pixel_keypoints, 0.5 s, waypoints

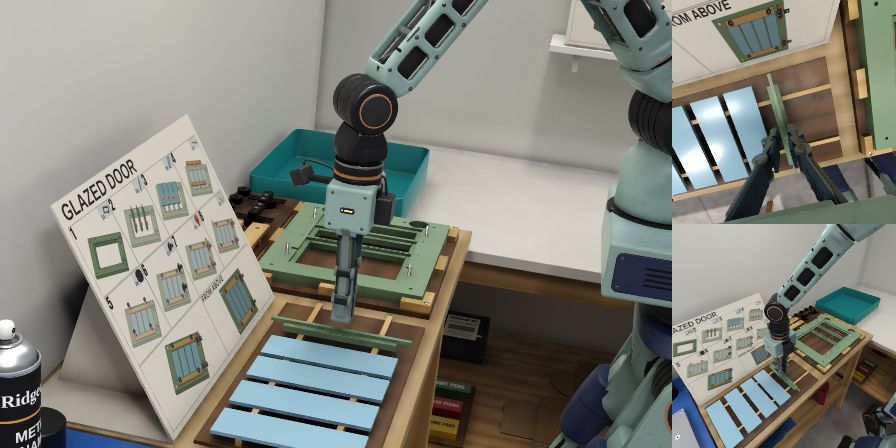R 10 109 1488, -9 93 36, 22 -33 92, 13. Base. Camera 1534, 9 -93 -35

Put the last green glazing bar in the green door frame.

R513517505502646505507632505 B500500500
